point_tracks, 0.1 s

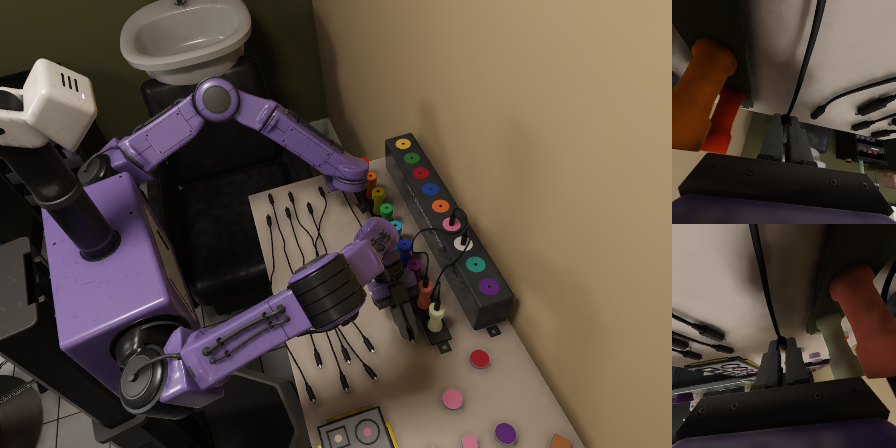R 154 225 1048, 34 93 15, 92 -36 13, 11. L 7 -119 1349, -13 -2 99, -93 34 -12, 11. Base. Camera 1006, -10 -63 -77
0: (389.0, 277.5, 1.031)
1: (400.7, 331.9, 1.046)
2: (414.0, 326.2, 1.050)
10: (344.0, 176.0, 1.230)
11: (332.2, 181.2, 1.347)
12: (342.7, 177.4, 1.351)
base: (0.000, 0.000, 0.000)

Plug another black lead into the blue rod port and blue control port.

0: (387.5, 263.2, 0.977)
1: (399.3, 314.5, 1.018)
2: (409.1, 311.6, 1.016)
10: (340.5, 154.4, 1.182)
11: (334.9, 170.1, 1.299)
12: (341.6, 166.0, 1.302)
